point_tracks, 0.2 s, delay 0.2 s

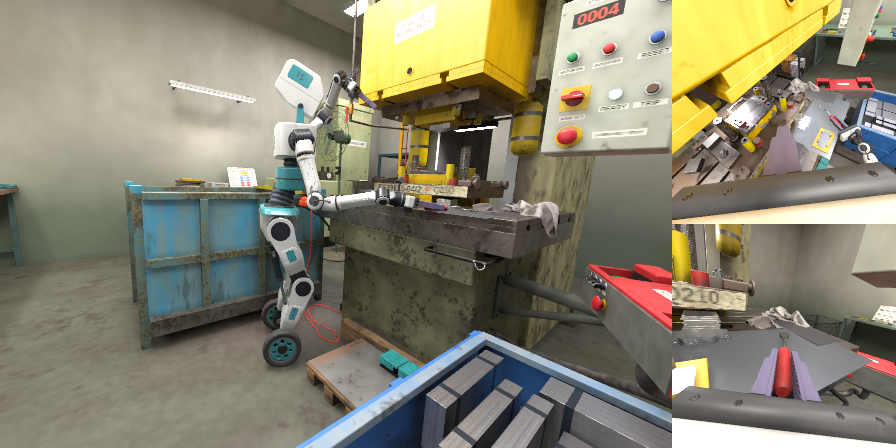R 455 -75 1230, 98 17 8, 6 16 -99, 23. L 212 -650 1552, 74 67 -9, -24 14 -96, 0. Base. Camera 890, 4 -99 -16
0: (412.4, 201.3, 1.221)
1: (436.6, 205.5, 1.252)
2: (440.8, 206.5, 1.209)
10: (357.2, 92.1, 1.562)
11: (373.1, 105.2, 1.542)
12: (373.5, 106.2, 1.562)
base: (0.000, 0.000, 0.000)

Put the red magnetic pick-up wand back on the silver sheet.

0: (413.5, 197.2, 1.220)
1: (438.3, 203.5, 1.240)
2: (440.2, 203.8, 1.221)
10: (357.2, 92.1, 1.562)
11: (373.1, 105.2, 1.542)
12: (373.5, 106.2, 1.561)
